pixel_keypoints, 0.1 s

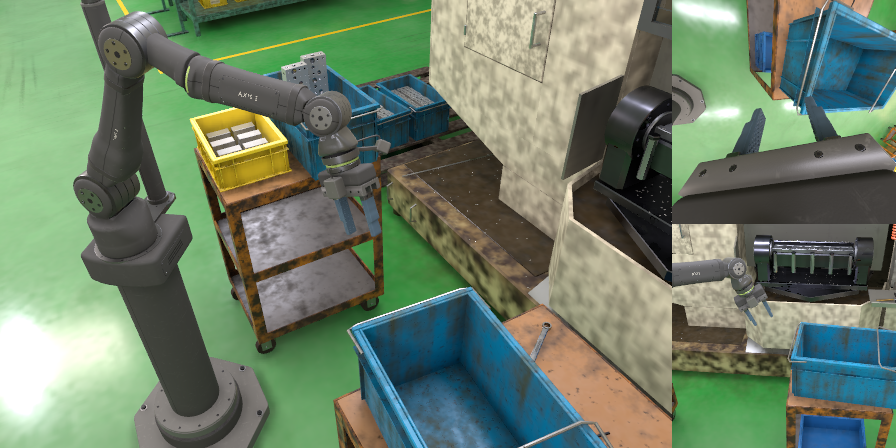R 50 8 1025, 29 91 29, 65 3 -76, 58. Camera 1709, -7 -79 -61

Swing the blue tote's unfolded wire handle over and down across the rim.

R521440504528528497552531489
